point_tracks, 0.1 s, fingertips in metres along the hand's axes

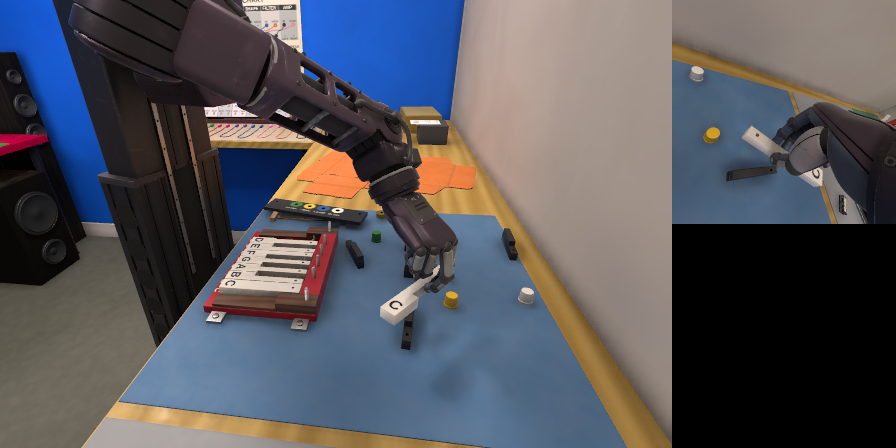R 119 72 475, 2 89 46, 64 35 -69, 8, tips 13 28 104, 21 48 105, 5 49 105, -9 35 48, -18 34 44. Base. Camera 374, -2 -89 -46
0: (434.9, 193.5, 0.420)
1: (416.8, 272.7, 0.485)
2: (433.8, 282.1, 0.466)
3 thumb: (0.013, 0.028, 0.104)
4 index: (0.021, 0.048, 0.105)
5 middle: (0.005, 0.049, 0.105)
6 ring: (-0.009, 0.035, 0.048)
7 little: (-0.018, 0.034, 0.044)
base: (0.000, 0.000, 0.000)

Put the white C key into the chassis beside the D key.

0: (432.0, 189.4, 0.422)
1: (416.9, 270.3, 0.484)
2: (429.1, 276.8, 0.470)
3 thumb: (0.015, 0.043, 0.099)
4 index: (0.018, 0.040, 0.103)
5 middle: (0.005, 0.042, 0.102)
6 ring: (-0.008, 0.034, 0.048)
base: (-0.031, 0.024, 0.001)
